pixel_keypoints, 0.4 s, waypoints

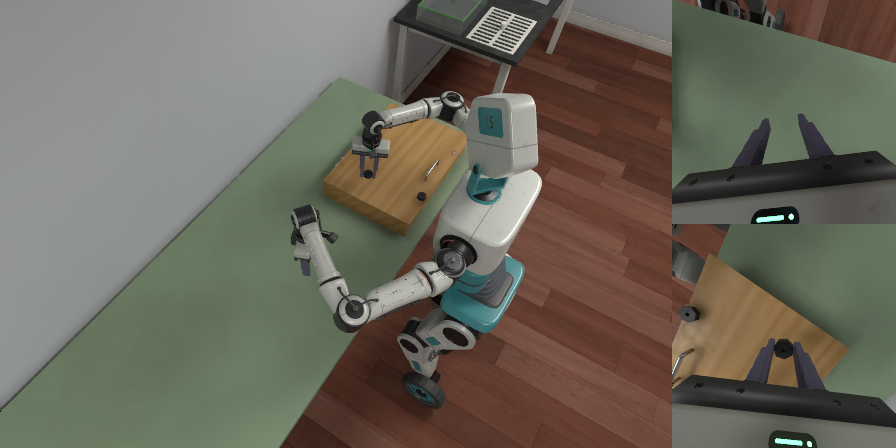R 120 -188 1906, -1 58 81, -99 -13 7, 34. L -88 129 1637, 0 58 82, -19 80 -56, 52. Base. Camera 1621, 0 -58 -81

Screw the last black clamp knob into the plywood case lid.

R561362520561396521556397517 L470528500469573500474544500 B500500500
